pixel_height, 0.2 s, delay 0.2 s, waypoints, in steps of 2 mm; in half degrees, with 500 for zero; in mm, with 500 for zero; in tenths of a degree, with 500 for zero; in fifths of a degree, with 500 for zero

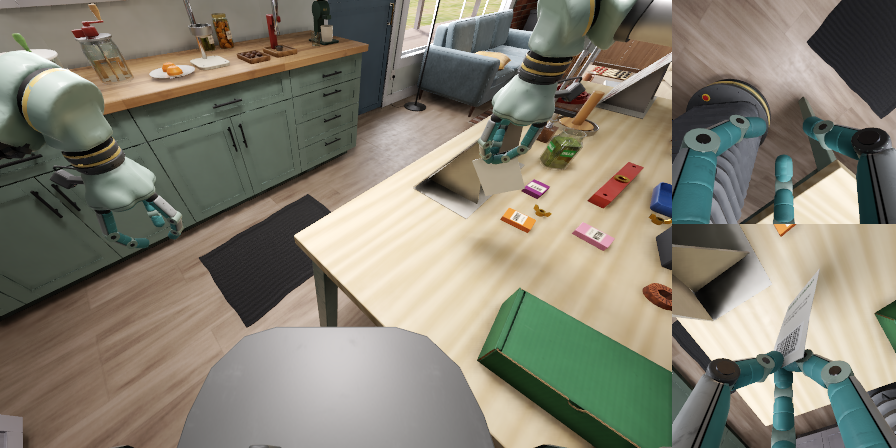R 321 274 441, 4 100 8, -32 9 -94, 0, tips 0 -9 145, 5 2 145, -5 2 146. L -337 350 306, 0 100 0, -42 0 91, 40, tips 0 29 147, 24 -14 146, -24 -14 147. Base. Head 0 47. Camera 1300, 0 73 68, 100 0 0

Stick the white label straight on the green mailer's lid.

R424157512510447538520t500519488i476487480m526486478 L157230475500500500501i500500500m500500500 B500500499
